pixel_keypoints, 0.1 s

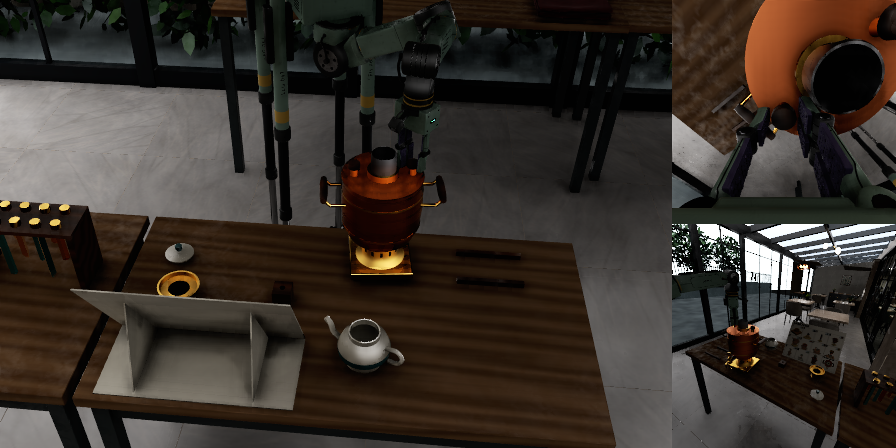R 172 -141 1627, 0 77 64, -73 -43 52, 33. Base. Camera 1243, 0 -77 -64

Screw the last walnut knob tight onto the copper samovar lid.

R579335500585411500567397500 B500500500
